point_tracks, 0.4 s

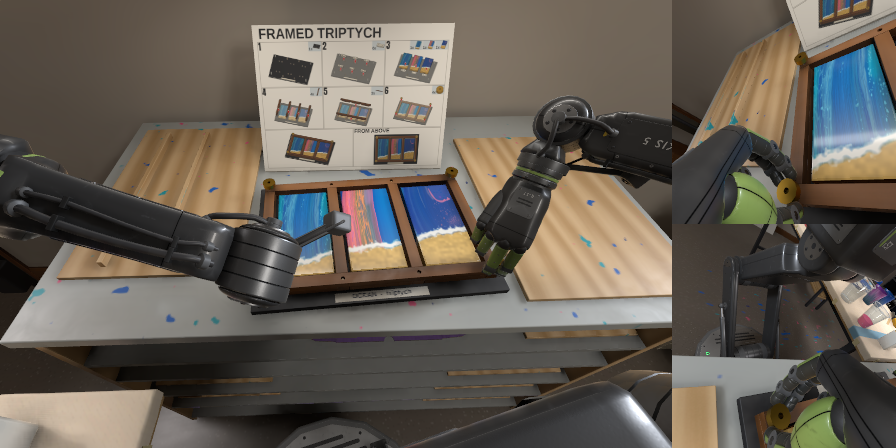R 271 61 523, 1 64 77, -58 63 -52, 21, tips 15 27 124, 24 62 125, 6 64 126, -10 40 66, -21 39 60. L -116 89 501, 0 64 77, 56 64 -53, 21, tips 15 -28 124, 24 -64 125, 6 -65 126, -10 -40 66, -21 -39 60. Base. Head -16 50. Camera 494, 0 -64 -77
0: (530.4, 211.4, 0.431)
1: (500.6, 251.3, 0.533)
2: (493.0, 268.2, 0.512)
3: (0.015, 0.027, 0.124)
4: (0.024, 0.062, 0.125)
5: (0.006, 0.064, 0.126)
6: (-0.010, 0.040, 0.066)
7: (-0.021, 0.039, 0.060)
10: (245.6, 232.6, 0.408)
11: (268.1, 288.1, 0.490)
12: (256.7, 269.2, 0.511)
13: (0.015, -0.028, 0.124)
14: (0.024, -0.064, 0.125)
15: (0.006, -0.065, 0.126)
16: (-0.010, -0.040, 0.066)
17: (-0.021, -0.039, 0.060)
base: (0.000, 0.000, 0.000)
head: (-0.272, 0.871)

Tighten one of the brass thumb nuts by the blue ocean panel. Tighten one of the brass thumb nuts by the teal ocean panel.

0: (531.0, 210.6, 0.431)
1: (504.0, 258.5, 0.523)
2: (490.6, 260.0, 0.522)
3: (0.015, 0.037, 0.122)
4: (0.023, 0.060, 0.124)
5: (0.006, 0.059, 0.123)
6: (-0.010, 0.040, 0.061)
7: (-0.020, 0.040, 0.055)
10: (245.7, 232.8, 0.408)
11: (259.0, 285.5, 0.493)
12: (264.6, 273.1, 0.507)
13: (0.016, -0.042, 0.120)
14: (0.023, -0.058, 0.123)
15: (0.006, -0.057, 0.123)
16: (-0.010, -0.040, 0.062)
17: (-0.020, -0.039, 0.056)
head: (-0.270, 0.871)
